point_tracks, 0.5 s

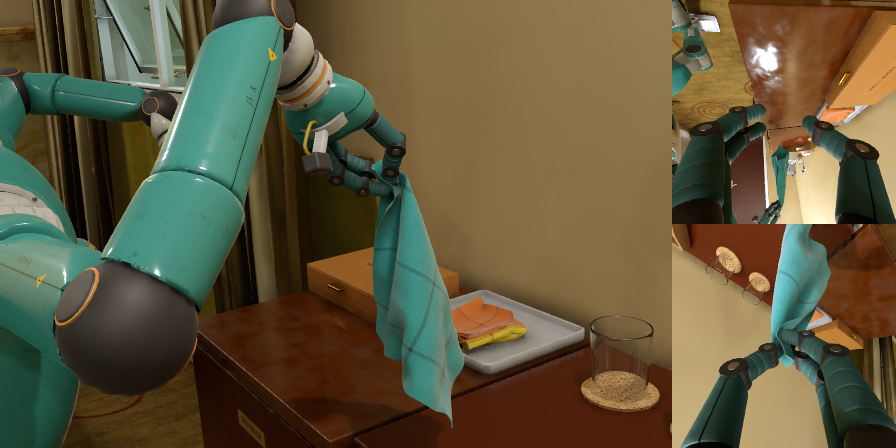R 52 -52 832, 53 53 66, -84 27 46, 0, tips 0 -4 146, 12 5 147, -12 3 147. L -213 -9 1359, 48 86 -20, 82 -36 44, 40, tips 0 29 146, 12 -28 147, -12 -28 147. Base. Camera 520, -7 -96 -26
0: (322.8, 105.2, 0.753)
1: (391.1, 172.5, 0.828)
2: (375.0, 178.1, 0.837)
3: (0.000, -0.004, 0.146)
4: (0.012, 0.005, 0.147)
5: (-0.012, 0.003, 0.147)
10: (185.3, 161.2, 1.382)
11: (230.0, 212.2, 1.372)
12: (199.7, 224.2, 1.346)
13: (0.000, 0.029, 0.146)
14: (0.012, -0.028, 0.147)
15: (-0.012, -0.028, 0.147)
base: (0.000, 0.000, 0.000)

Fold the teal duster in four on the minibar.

0: (322.5, 103.9, 0.753)
1: (391.0, 171.1, 0.827)
2: (374.9, 176.7, 0.837)
3: (0.000, 0.013, 0.137)
4: (0.012, -0.008, 0.141)
5: (-0.012, -0.010, 0.140)
10: (185.3, 160.6, 1.382)
11: (230.1, 211.4, 1.372)
12: (199.7, 223.5, 1.345)
